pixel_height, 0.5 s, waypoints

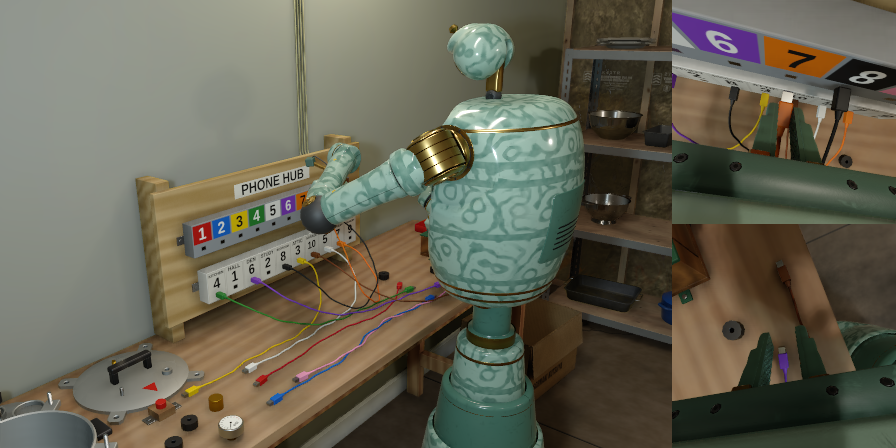R 352 698 1818, 36 89 29, 64 -1 -77, 26. L -70 544 1744, -41 85 34, 65 1 76, 14. Base. Camera 818, -1 32 95, 100 2 0

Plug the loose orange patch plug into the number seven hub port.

R452249119 L312211272500500500486 B500500500
